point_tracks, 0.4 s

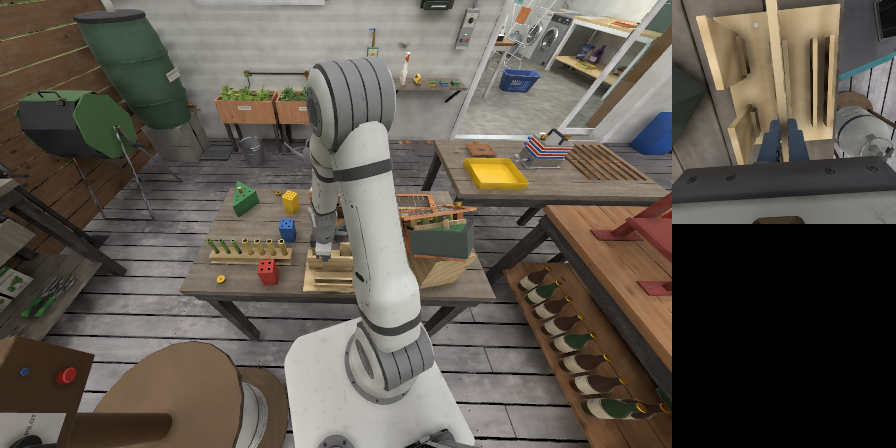R -39 117 806, 0 64 76, -2 76 -64, 9. Base. Head -17 50. Camera 789, 0 -65 -76
0: (323.0, 235.4, 0.714)
1: (324.4, 252.1, 0.815)
2: (324.0, 259.0, 0.796)
base: (0.000, 0.000, 0.000)
head: (-0.299, 0.868)

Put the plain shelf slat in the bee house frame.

0: (322.8, 232.9, 0.704)
1: (324.2, 251.2, 0.802)
2: (323.9, 256.0, 0.790)
